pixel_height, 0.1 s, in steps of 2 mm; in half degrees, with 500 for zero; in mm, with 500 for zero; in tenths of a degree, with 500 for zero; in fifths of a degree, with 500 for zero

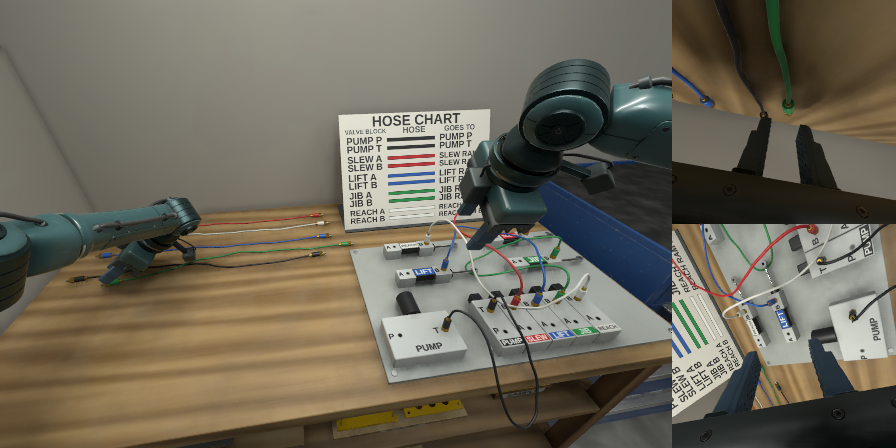R 205 251 362, 0 91 41, -1 41 -91, 50. L -476 431 451, -81 57 -15, 18 -1 -98, 27. Base. Head 0 34. Camera 1347, 0 56 83, 100 0 0

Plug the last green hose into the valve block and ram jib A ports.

R470225548 L114277449500500500498 B500500500
